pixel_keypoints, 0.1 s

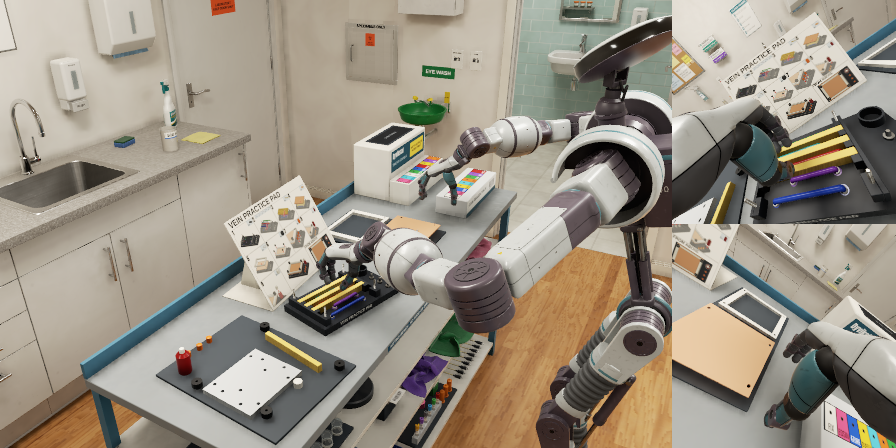R 376 -97 2198, 3 90 44, -85 -21 49, 100, tips 22 -2 153, 30 119 155, 6 119 154. L 3 166 1748, -17 81 56, 81 44 -39, 25, tips 21 -35 153, 34 -81 155, 9 -81 154. Base. Camera 1023, -3 -90 -44

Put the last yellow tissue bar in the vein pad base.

R602414500614464501586455499t500500500m500499500 L503533485503589484487578482t500500500i500501500m500500500 B500500500
